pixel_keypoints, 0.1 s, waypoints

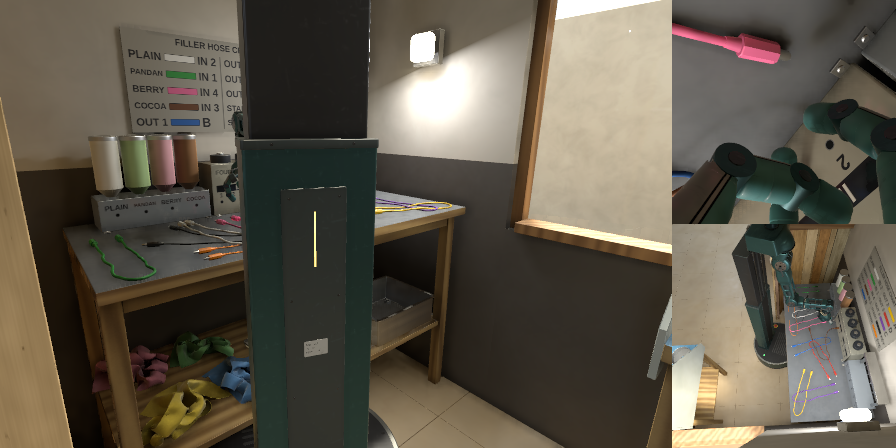R -305 -81 1225, -33 76 56, -61 -62 49, 32, tips 0 29 107, 20 12 152, -17 10 151. Base. Camera 298, 1 -97 -25

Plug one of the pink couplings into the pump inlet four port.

R408416479406474473395458477i500500500m498501501 B500500500
